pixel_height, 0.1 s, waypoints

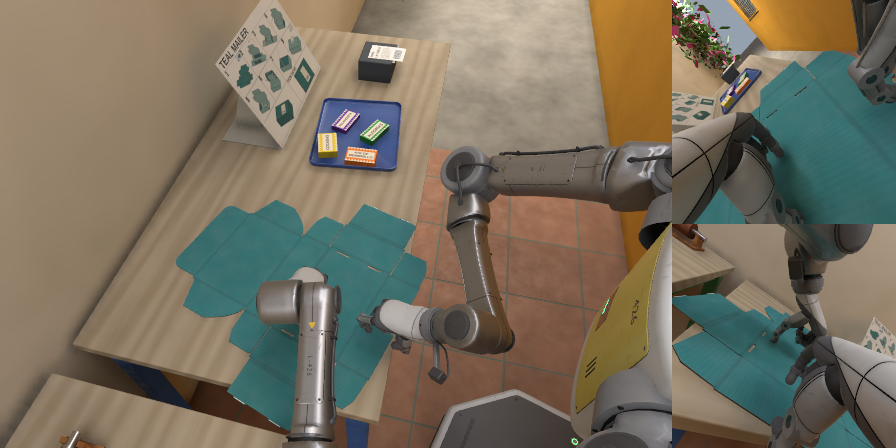R 66 922 428, -19 97 12, -83 -23 50, 28, tips 15 20 122, 17 82 123, 7 47 80, -11 43 71. L -82 939 517, -10 99 6, -39 1 -92, 50, tips 11 -5 133, 15 -94 135, 7 -47 80, -11 -43 72. Base. Camera 957, -2 78 62, 100 3 0

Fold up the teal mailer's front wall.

R379338031500499500501t500500501i500500500m500500499r500500500 L311308006498500500499t500499500i502497501m500500499r501500500 B500500500
